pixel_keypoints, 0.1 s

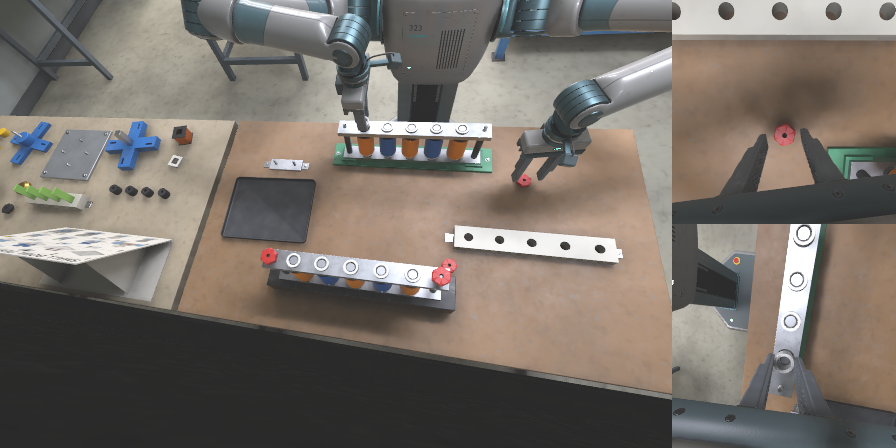R 72 -277 840, 19 25 95, -14 96 -23, 31. L 513 -130 843, 16 39 91, -99 5 15, 52. Base. Camera 844, -16 -38 -91

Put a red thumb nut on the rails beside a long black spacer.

R520300503526339498526349506 L709387504 B500500500
